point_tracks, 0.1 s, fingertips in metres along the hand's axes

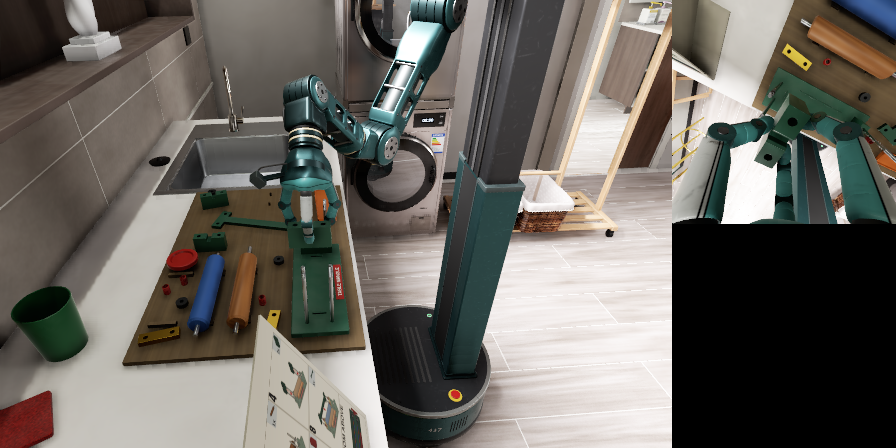R -50 12 768, 2 89 45, -1 -45 89, 33, tips 0 -21 152, 23 13 153, -23 13 152. Base. Camera 672, -2 -83 -56
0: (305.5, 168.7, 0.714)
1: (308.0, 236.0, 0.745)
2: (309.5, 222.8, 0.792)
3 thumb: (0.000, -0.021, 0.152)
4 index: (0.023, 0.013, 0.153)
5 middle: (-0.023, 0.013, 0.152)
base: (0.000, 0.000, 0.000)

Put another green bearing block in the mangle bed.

0: (312.0, 178.3, 0.693)
1: (315.4, 245.1, 0.730)
2: (315.1, 234.9, 0.764)
3 thumb: (0.000, -0.001, 0.142)
4 index: (0.014, 0.008, 0.150)
5 middle: (-0.014, 0.008, 0.148)
